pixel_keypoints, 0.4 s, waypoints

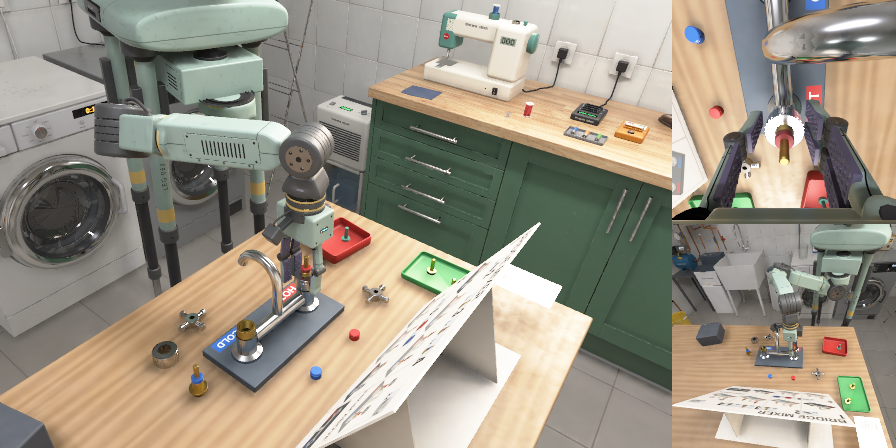R -58 93 913, -6 83 55, -76 -40 52, 46. Base. Camera 681, 6 -82 -56

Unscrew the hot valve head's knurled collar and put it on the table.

R467489506465588500465559510 B500500500
